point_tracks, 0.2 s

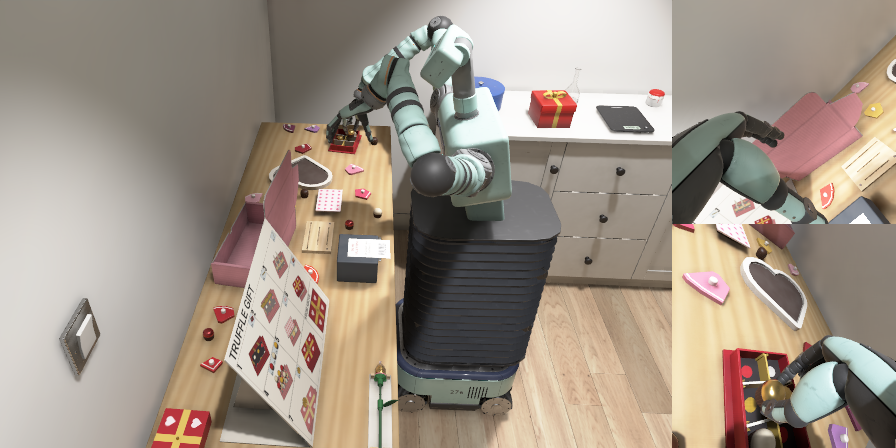R 56 -348 2120, 0 79 61, -84 33 -43, 11, tips 12 23 105, 13 57 105, 6 37 56. L 37 -217 1434, 0 79 61, 100 3 -4, 81, tips 13 10 103, 18 -89 104, 3 -90 105. Base. Camera 1874, 0 -79 -61
0: (350.6, 99.6, 2.046)
1: (353.6, 128.3, 2.126)
2: (346.6, 130.5, 2.113)
3: (0.012, 0.023, 0.105)
4: (0.013, 0.057, 0.105)
5: (0.006, 0.037, 0.056)
10: (350.4, 92.4, 1.361)
11: (369.7, 137.3, 1.432)
12: (329.7, 136.4, 1.436)
13: (0.013, 0.010, 0.103)
14: (0.018, -0.089, 0.104)
15: (0.003, -0.090, 0.105)
base: (0.000, 0.000, 0.000)

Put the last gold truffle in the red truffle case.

0: (350.5, 102.6, 2.056)
1: (352.2, 131.6, 2.133)
2: (347.8, 133.0, 2.124)
3: (0.013, 0.031, 0.103)
4: (0.014, 0.050, 0.104)
10: (350.3, 92.4, 1.361)
11: (369.6, 137.3, 1.432)
12: (329.6, 136.4, 1.436)
base: (0.000, 0.000, 0.001)
